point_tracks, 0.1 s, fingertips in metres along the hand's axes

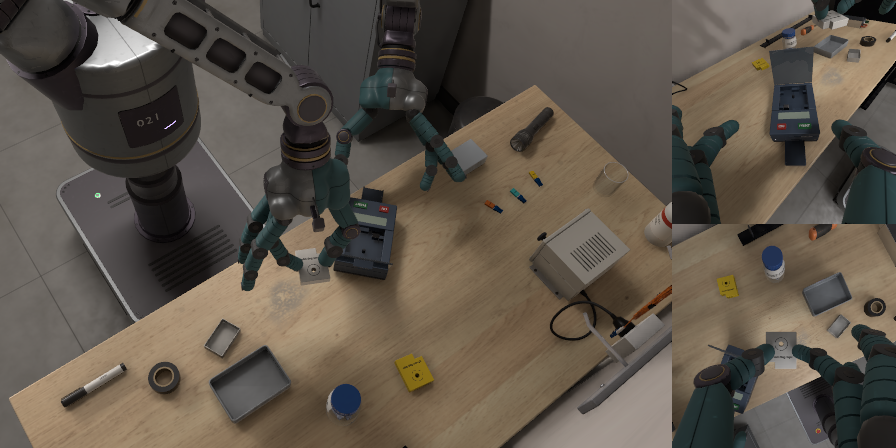R -50 64 1240, 0 76 65, -98 13 -15, 29, tips 0 -31 231, 37 124 232, 0 26 234, -37 124 232. L 109 -109 1447, -10 99 7, -99 -11 10, 164, tips 0 100 232, 37 -163 208, 0 -93 235, -37 -163 208. Camera 1333, 7 -48 -87
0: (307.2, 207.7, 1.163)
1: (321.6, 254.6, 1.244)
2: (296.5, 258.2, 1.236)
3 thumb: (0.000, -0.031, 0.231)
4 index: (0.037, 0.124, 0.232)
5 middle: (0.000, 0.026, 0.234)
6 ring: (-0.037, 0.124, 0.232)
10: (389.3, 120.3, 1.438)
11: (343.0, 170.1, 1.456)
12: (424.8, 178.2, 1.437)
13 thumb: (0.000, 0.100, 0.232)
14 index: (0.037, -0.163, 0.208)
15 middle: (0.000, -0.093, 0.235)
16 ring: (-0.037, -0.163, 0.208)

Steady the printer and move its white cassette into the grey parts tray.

0: (289.2, 231.7, 1.153)
1: (303.0, 276.7, 1.235)
2: (285.7, 280.9, 1.228)
3 thumb: (0.000, 0.000, 0.217)
4 index: (0.037, 0.123, 0.232)
5 middle: (0.000, -0.020, 0.210)
6 ring: (-0.037, 0.123, 0.232)
10: (394.4, 110.7, 1.431)
11: (348.2, 160.6, 1.449)
12: (428.9, 169.0, 1.430)
13 thumb: (0.000, 0.096, 0.232)
14 index: (0.037, -0.163, 0.207)
16 ring: (-0.037, -0.164, 0.207)
